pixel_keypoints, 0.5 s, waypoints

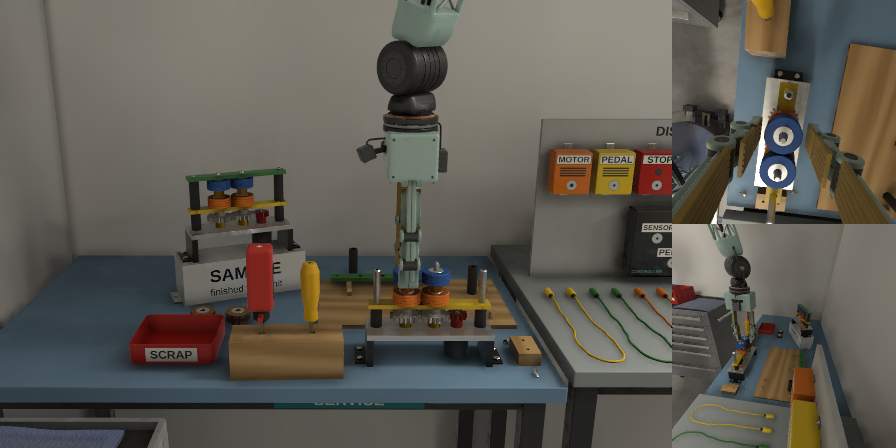R 122 74 1221, 0 96 29, 0 -29 96, 61. Camera 563, 0 -96 -29

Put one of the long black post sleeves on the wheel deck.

R584412517583519526579503509
